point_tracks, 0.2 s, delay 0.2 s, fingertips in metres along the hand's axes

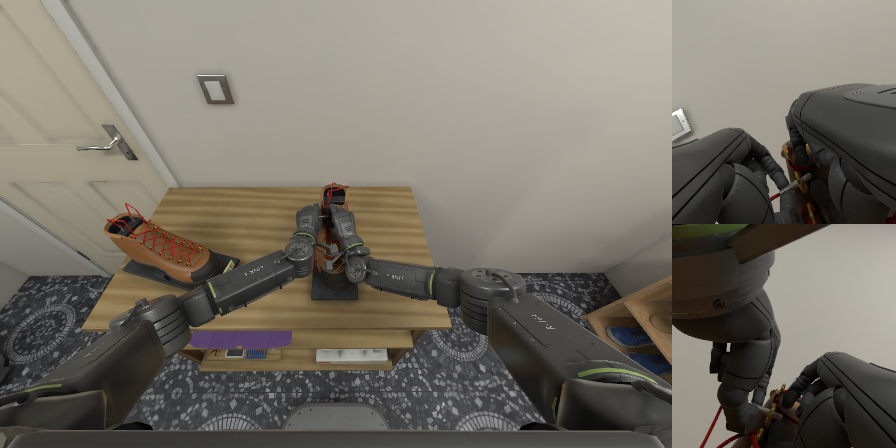R -23 -26 747, -45 -31 84, -2 -93 -36, 7, tips 15 26 90, 15 53 92, 6 36 62, -8 34 55, -18 33 50. L -48 -22 753, 22 -4 97, 13 99 2, 0, tips 15 -31 91, 16 -45 91, 5 -38 54, -9 -35 48, -18 -35 44. Base. Head 0 50. Camera 719, 0 -64 -77
0: (346.8, 227.4, 0.647)
1: (327.4, 218.4, 0.752)
2: (327.1, 210.0, 0.742)
3 thumb: (0.015, 0.026, 0.090)
4 index: (0.015, 0.053, 0.092)
5 middle: (0.006, 0.036, 0.062)
6 ring: (-0.008, 0.034, 0.055)
7 little: (-0.018, 0.033, 0.050)
10: (305.7, 216.3, 0.636)
11: (319.5, 218.9, 0.753)
12: (318.7, 212.3, 0.753)
13 thumb: (0.015, -0.031, 0.091)
14 index: (0.016, -0.045, 0.091)
15 middle: (0.005, -0.038, 0.054)
16 ring: (-0.009, -0.035, 0.048)
17 little: (-0.018, -0.035, 0.044)
base: (0.000, 0.000, 0.000)
head: (0.001, 0.874)

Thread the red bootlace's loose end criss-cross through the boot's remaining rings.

0: (346.9, 227.2, 0.648)
1: (327.3, 218.4, 0.753)
2: (327.0, 210.0, 0.743)
4 index: (0.015, 0.053, 0.091)
7 little: (-0.017, 0.033, 0.050)
10: (307.8, 216.2, 0.636)
11: (321.2, 218.7, 0.753)
12: (320.4, 212.2, 0.753)
13 thumb: (0.016, -0.034, 0.090)
14 index: (0.017, -0.042, 0.090)
head: (-0.001, 0.873)
